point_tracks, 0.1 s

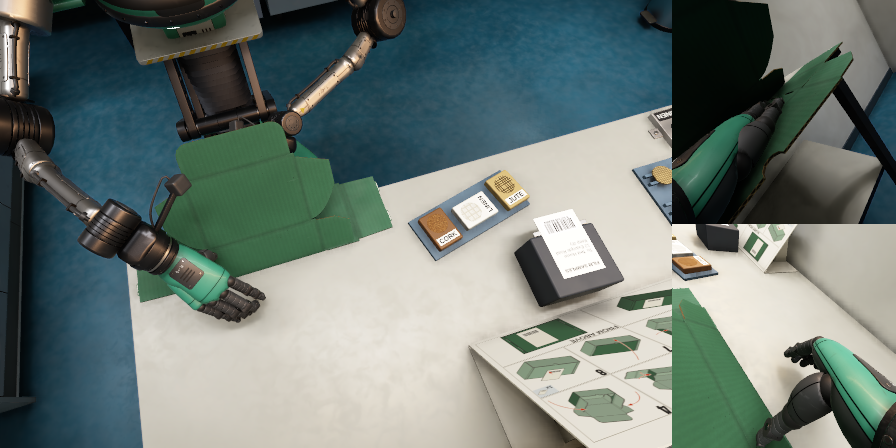R -178 94 685, 20 19 96, 75 60 -28, 96, tips 15 -13 123, 21 105 125, 4 105 125, -12 105 122, -28 103 103. L -174 -1 847, -13 76 64, 29 -59 75, 29, tips 55 -104 74, 27 -143 97, 5 -153 102, -17 -145 98, -40 -123 85. Base. Camera 1565, -2 -40 -92
0: (197.1, 271.8, 0.570)
1: (212.0, 256.2, 0.701)
2: (256.9, 298.2, 0.669)
3: (0.015, -0.013, 0.123)
4: (0.021, 0.105, 0.125)
5: (0.004, 0.105, 0.125)
6: (-0.012, 0.105, 0.122)
7: (-0.028, 0.103, 0.103)
10: (254.4, 176.2, 0.771)
11: (259.7, 215.8, 0.866)
12: (249.5, 229.1, 0.829)
13: (0.055, -0.104, 0.074)
14: (0.027, -0.143, 0.097)
15: (0.005, -0.153, 0.102)
16: (-0.017, -0.145, 0.098)
17: (-0.040, -0.123, 0.085)
base: (0.000, 0.000, 0.000)

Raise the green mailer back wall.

0: (185.3, 287.6, 0.562)
1: (213.3, 263.6, 0.691)
2: (251.2, 306.6, 0.659)
3: (0.015, 0.001, 0.126)
4: (0.021, 0.098, 0.127)
5: (0.004, 0.101, 0.125)
6: (-0.013, 0.102, 0.122)
7: (-0.028, 0.102, 0.104)
10: (254.8, 180.0, 0.779)
11: (261.1, 217.5, 0.876)
12: (251.8, 230.5, 0.843)
13: (0.057, -0.102, 0.075)
14: (0.028, -0.140, 0.101)
15: (0.005, -0.147, 0.108)
16: (-0.017, -0.141, 0.102)
17: (-0.040, -0.123, 0.086)
